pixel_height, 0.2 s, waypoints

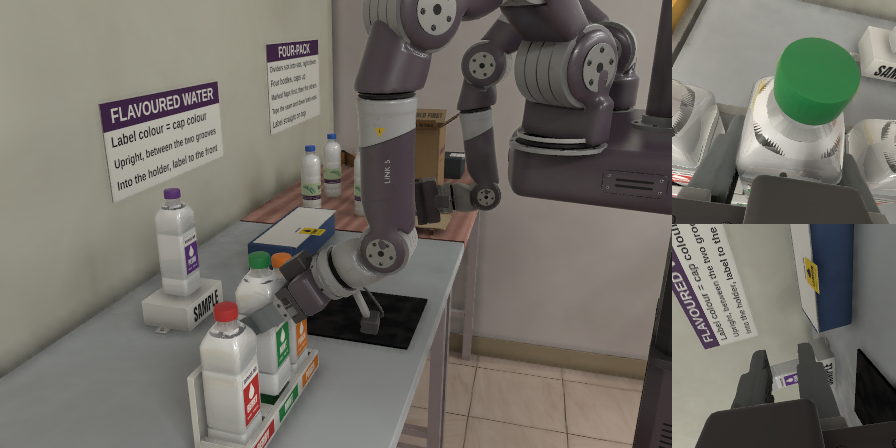R 100 395 1271, -98 16 15, 15 99 -5, 24. L -112 390 745, -77 57 27, 32 -1 95, 58. Base. Camera 544, -1 32 95, 100 2 0

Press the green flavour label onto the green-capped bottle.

R382205149500500500500 L257320145499500499492 B500500500
